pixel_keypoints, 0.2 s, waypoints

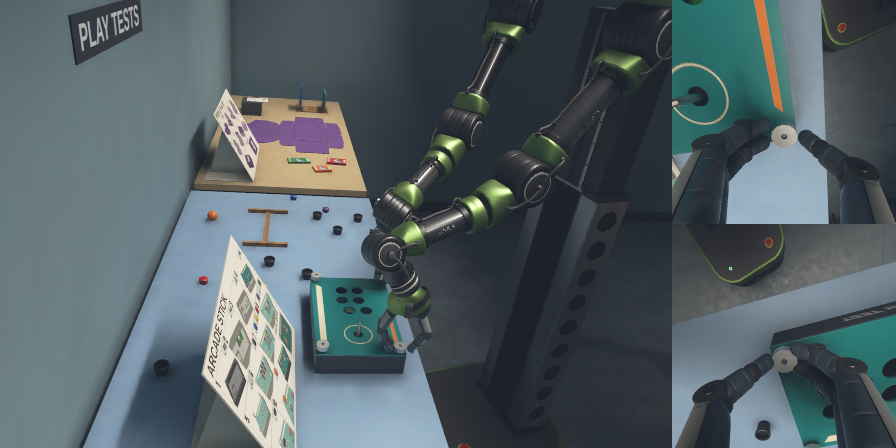R 120 138 1374, -9 89 45, -9 45 -89, 17, tips 0 -19 145, 12 15 146, -12 16 147. L 143 265 1133, -10 89 45, 98 16 -10, 30, tips 0 24 146, 12 -23 147, -12 -23 147. Base. Camera 820, 8 -88 -46

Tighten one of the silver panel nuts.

R550517500547573493541577506t500510497i500494498m500492497 L572610501571672512555680490t500500500i500500500m500500500 B500500500
